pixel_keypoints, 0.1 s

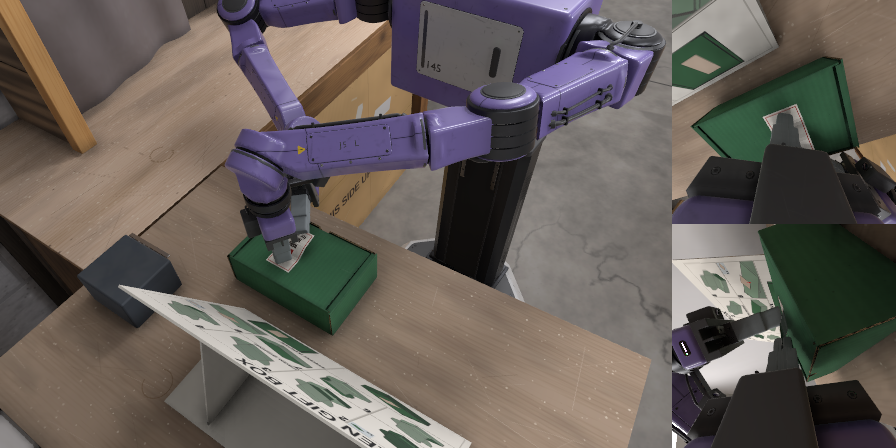R -62 8 866, 2 85 -53, 19 51 84, 0. L -91 51 834, 7 66 74, -35 -68 64, 0. Camera 737, -6 -66 -75

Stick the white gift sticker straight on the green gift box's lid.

R465424500463502502465509497 L435475508444540509448556505
